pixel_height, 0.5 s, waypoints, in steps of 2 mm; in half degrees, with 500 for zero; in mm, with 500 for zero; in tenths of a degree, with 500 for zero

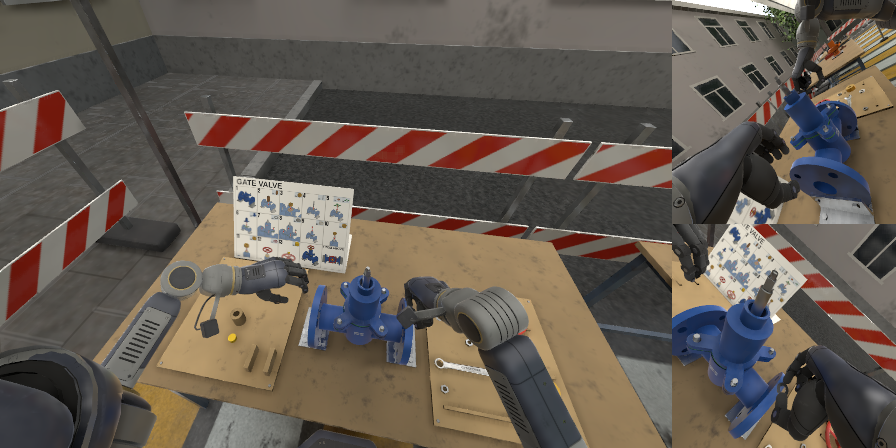R 171 547 271, -6 100 -1, -13 0 99, 7, tips 18 31 107, 18 61 108, 6 45 64, -10 43 57, -22 42 52. L -101 547 319, 43 89 15, -84 45 -30, 40, tips 15 -19 124, 21 -74 125, 4 -74 125, -12 -75 122, -28 -77 109. Base. Camera 1490, 0 70 71, 100 0 0

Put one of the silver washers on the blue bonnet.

R383322464500549500493t500504497i501494497m500500500r500500500l500500500 L293292471500499500501t500500499i500500500m500500500r500500500l500500500 B500500500
